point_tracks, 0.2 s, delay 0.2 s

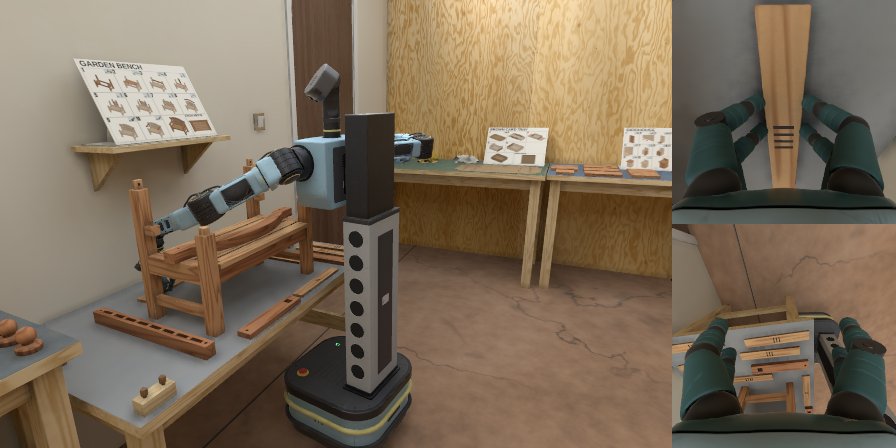R 125 -200 2016, 3 96 27, 82 14 -56, 112, tips 19 -66 131, 19 66 131, -19 66 131, -19 -66 131. L -644 237 1559, 3 96 27, -92 -8 39, 34, tips 18 25 131, 19 -26 131, -19 -25 131, -19 25 131. Base. Camera 648, -3 -96 -27
0: (361.1, 155.6, 1.983)
1: (349.7, 179.9, 2.053)
2: (373.4, 182.1, 1.979)
3: (0.019, -0.066, 0.131)
4: (0.019, 0.066, 0.131)
5: (-0.019, 0.066, 0.131)
6: (-0.019, -0.066, 0.131)
10: (155.1, 256.8, 1.527)
11: (154.1, 286.5, 1.569)
12: (165.3, 288.6, 1.548)
13: (0.018, 0.025, 0.131)
14: (0.019, -0.026, 0.131)
15: (-0.019, -0.025, 0.131)
16: (-0.019, 0.025, 0.131)
base: (0.000, 0.000, 0.000)

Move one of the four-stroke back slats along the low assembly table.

0: (361.0, 155.5, 1.983)
1: (349.6, 179.9, 2.053)
2: (373.3, 182.1, 1.979)
10: (154.2, 248.7, 1.518)
11: (154.6, 279.2, 1.558)
12: (162.7, 280.6, 1.543)
13: (0.018, 0.005, 0.123)
14: (0.019, 0.004, 0.118)
15: (-0.019, 0.006, 0.117)
16: (-0.019, -0.005, 0.118)
